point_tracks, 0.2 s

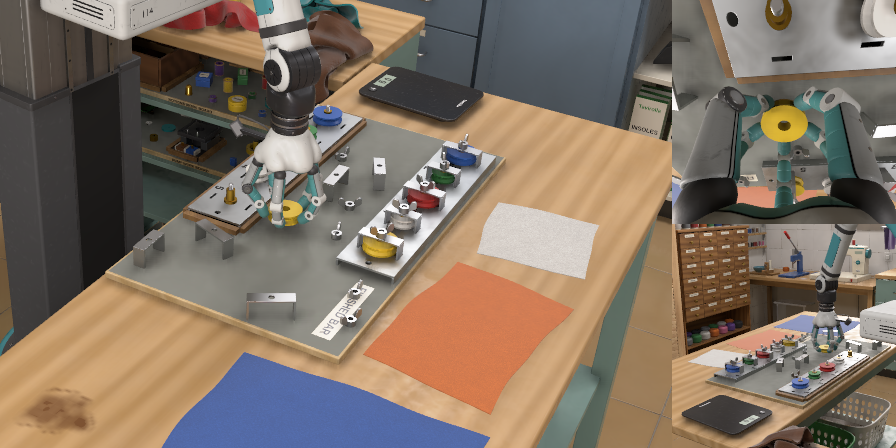R -82 -24 1821, -7 85 53, 99 1 11, 49, tips 0 -33 146, 31 -10 146, 19 27 146, -19 26 146, -32 -10 146. Camera 997, 7 -85 -53
0: (287.5, 143.1, 1.758)
1: (263.0, 208.3, 1.817)
2: (305.6, 208.6, 1.825)
3: (0.000, -0.033, 0.146)
4: (0.031, -0.010, 0.146)
5: (0.019, 0.027, 0.146)
6: (-0.019, 0.026, 0.146)
7: (-0.032, -0.010, 0.146)

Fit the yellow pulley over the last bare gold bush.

0: (275.4, 118.5, 1.747)
1: (255.7, 185.1, 1.807)
2: (289.3, 185.1, 1.814)
3: (0.000, -0.022, 0.142)
4: (0.018, -0.006, 0.140)
5: (0.011, 0.015, 0.141)
6: (-0.010, 0.015, 0.140)
7: (-0.018, -0.006, 0.141)
